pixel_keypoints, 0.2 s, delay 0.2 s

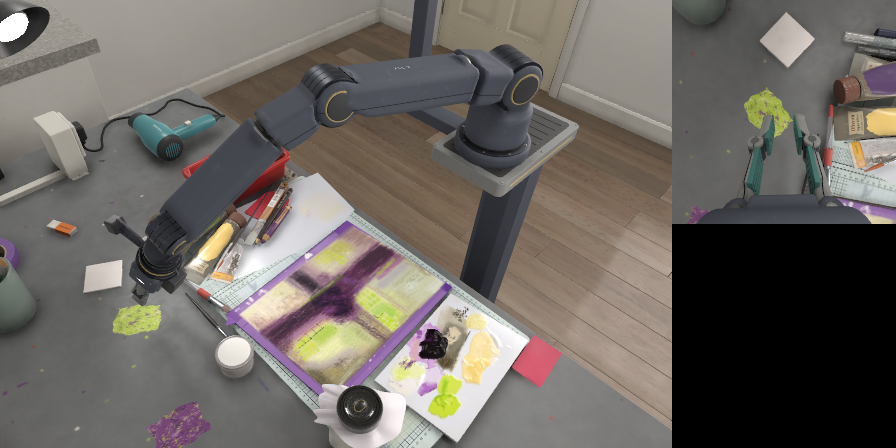R -332 116 938, -41 46 79, 50 -61 61, 25. Camera 1571, 0 -71 -71

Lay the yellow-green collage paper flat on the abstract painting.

R322560512306611514319591507
